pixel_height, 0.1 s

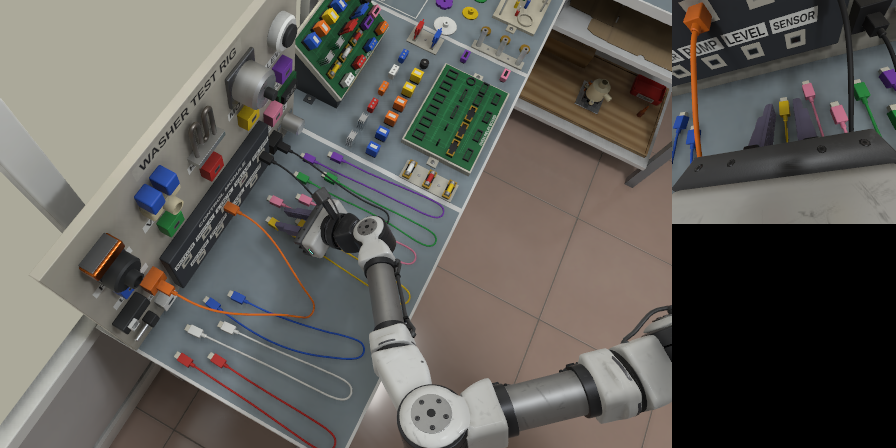R -10 1043 446, -72 58 39, 48 0 88, 26. Camera 1095, 8 92 39, 100 -9 0

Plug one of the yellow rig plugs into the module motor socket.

R279222027500500500500
